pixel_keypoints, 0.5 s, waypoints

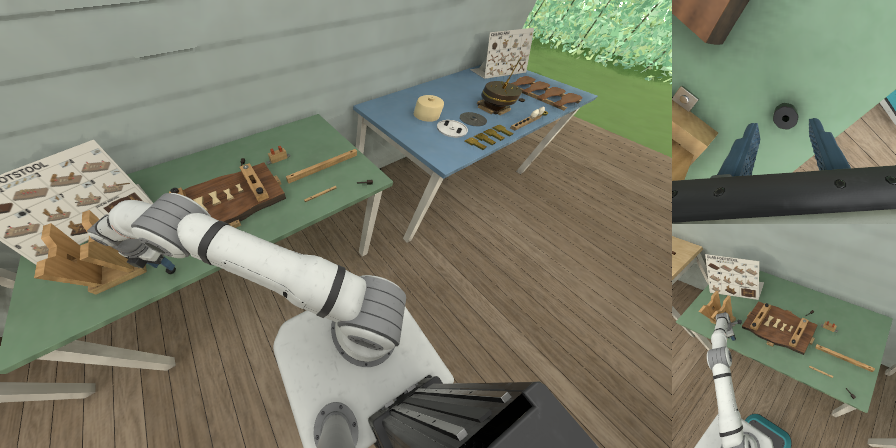R -611 146 791, -1 57 82, 99 13 -9, 49. Base. Camera 777, 0 -59 -81

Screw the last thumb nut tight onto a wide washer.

R309539528325558530338569517 B500500500
